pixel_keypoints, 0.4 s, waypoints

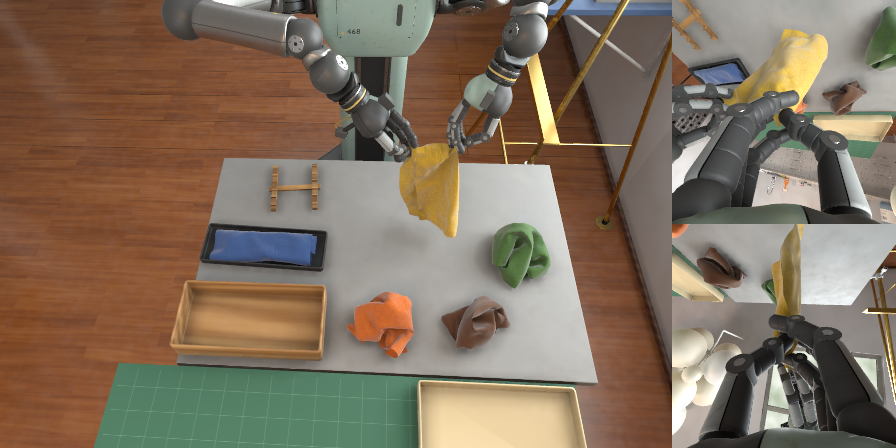R 148 -156 1060, 69 58 43, 18 -72 67, 0, tips 0 2 143, 23 -6 143, 0 16 150, -23 -2 144. L 259 -170 1033, -34 72 60, 87 49 -9, 0, tips 0 3 143, 23 6 143, 0 -12 150, -23 8 143. Base. Camera 1870, -4 -54 -84

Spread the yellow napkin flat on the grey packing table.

R531331498566395496568383501t500512493i500500500m500482493r500498498 L653301500627380500618373500t500488494i500500500m500520492r500500500
